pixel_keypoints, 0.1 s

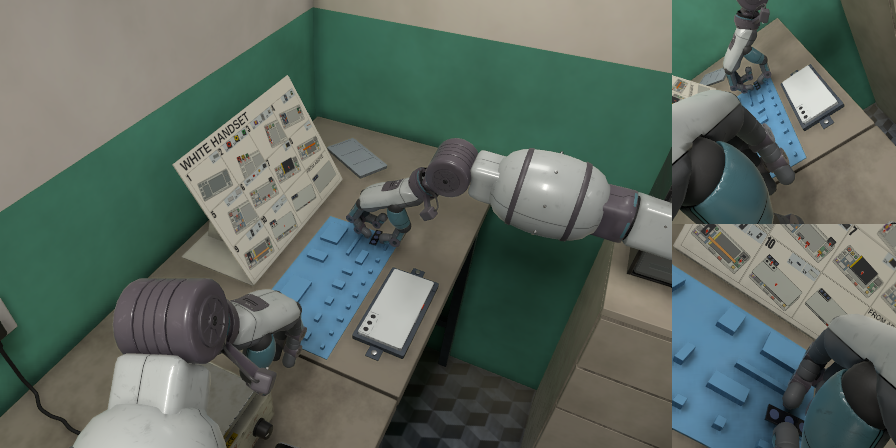R 84 31 1144, -6 73 68, -88 -36 31, 6, tips 24 39 133, 27 77 135, 9 55 93. L -84 197 735, 0 75 66, -45 59 -67, 30, tips 21 -33 153, 30 -83 155, 6 -83 154. Base. Camera 786, 0 -75 -66

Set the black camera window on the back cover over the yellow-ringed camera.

R545456500543522501534518499t500505500i500495500m499500500 L430629501t500500500i500500500m500500500 B500500500
